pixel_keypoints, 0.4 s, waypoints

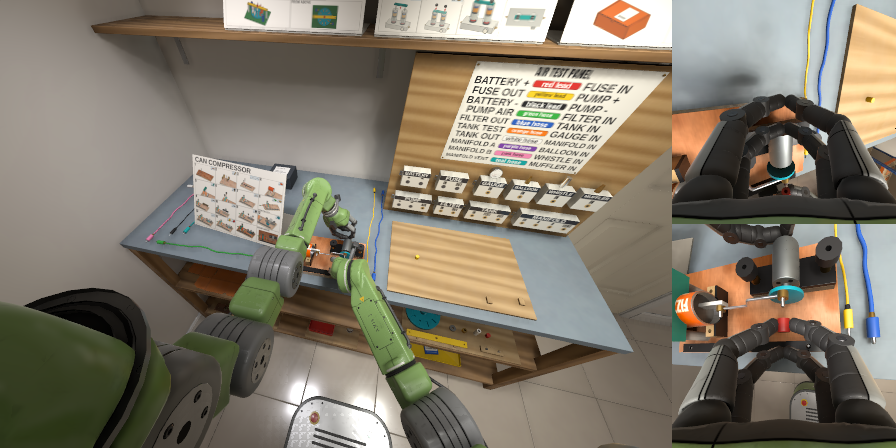R 22 152 813, -9 10 99, 95 30 5, 8, tips 18 -12 147, 18 12 147, -18 4 146, -18 -6 146. L 49 35 906, 43 54 72, 89 -12 -44, 0, tips 18 7 146, 18 -6 146, -18 -6 144, -18 7 146. Base. Camera 772, 0 -67 -74

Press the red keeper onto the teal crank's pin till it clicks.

R510563510503559509508560508t500514494i500479490m500483491r500517492 L498488502514513501509514501t500498499i500504498m500500501r500496498
